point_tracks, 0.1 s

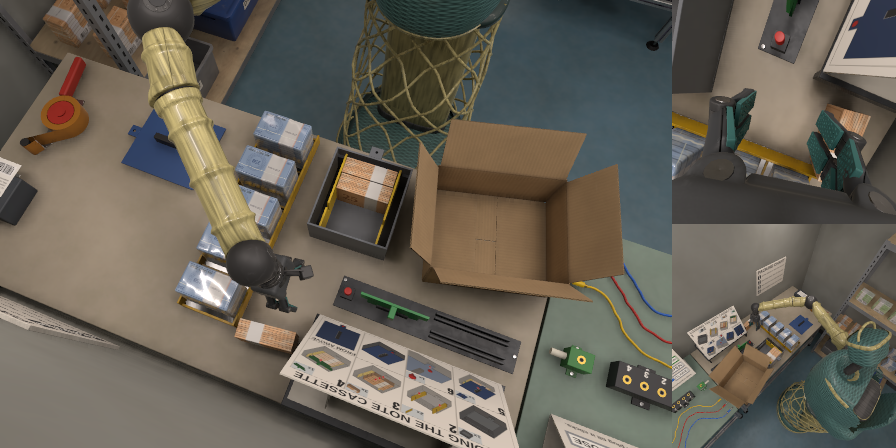R -100 139 1091, 22 31 93, -27 93 -24, 76. Base. Camera 1207, -2 -34 -94
0: (271.2, 274.4, 0.980)
1: (295.9, 265.2, 1.103)
2: (283.3, 306.9, 1.080)
base: (0.000, 0.000, 0.000)

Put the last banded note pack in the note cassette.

0: (256.4, 293.4, 0.974)
1: (283.6, 284.7, 1.096)
2: (270.7, 327.0, 1.069)
